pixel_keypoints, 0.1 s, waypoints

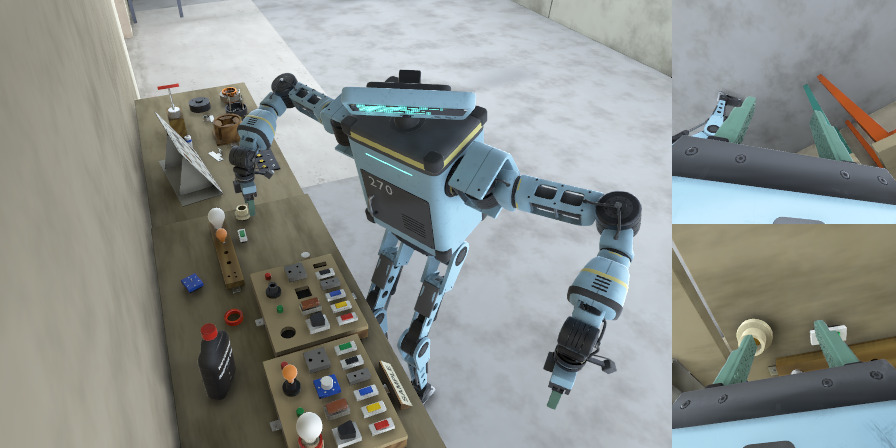R -315 -66 1947, 2 78 63, 34 58 -74, 73. L 540 411 1304, 3 78 62, -51 55 -67, 68. Base. Camera 1258, -2 -78 -63

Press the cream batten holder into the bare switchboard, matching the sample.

R400427525403456523408478525 L729704500712771499722727502 B500500500
